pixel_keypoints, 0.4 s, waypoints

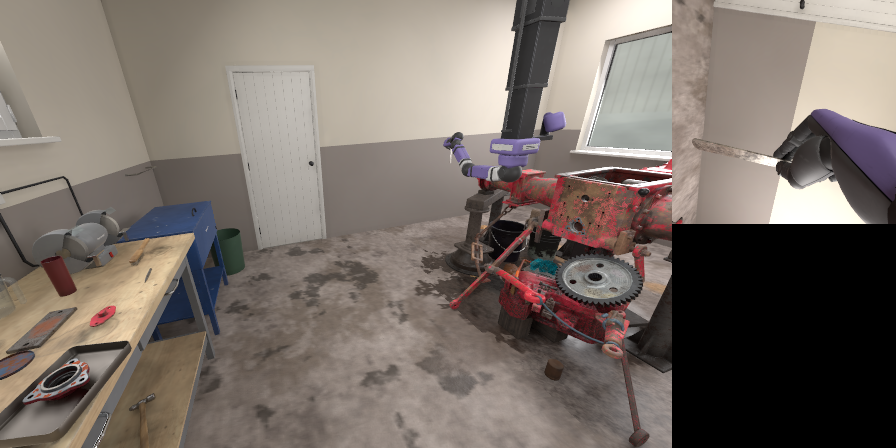R 985 -651 2245, 62 21 76, -69 -31 65, 0, tips 10 41 122, 22 51 120, 7 53 123, -8 29 64, -17 31 56. Base. Camera 1474, -5 -93 -36

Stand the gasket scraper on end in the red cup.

R608377500t513528485i499494498m497479487r500500499l500500501 B467501529
